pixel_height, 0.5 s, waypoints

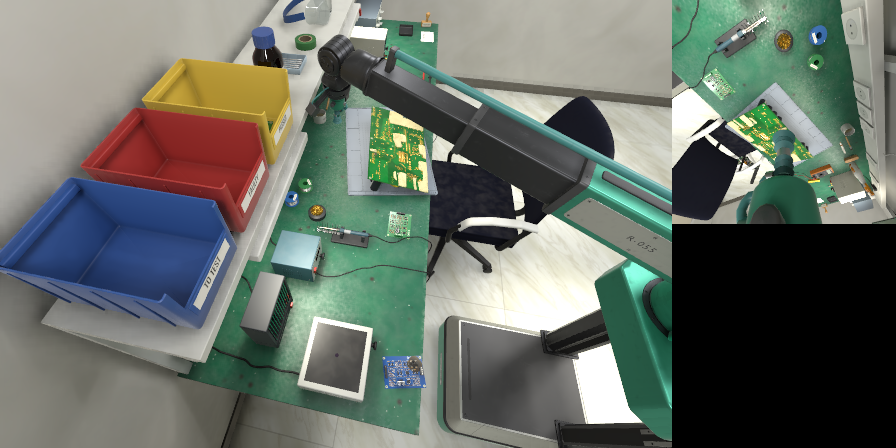R -3 547 717, 0 99 13, -90 -6 44, 40. Camera 927, -1 83 56, 100 1 0

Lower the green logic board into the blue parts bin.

R343125370504499505500
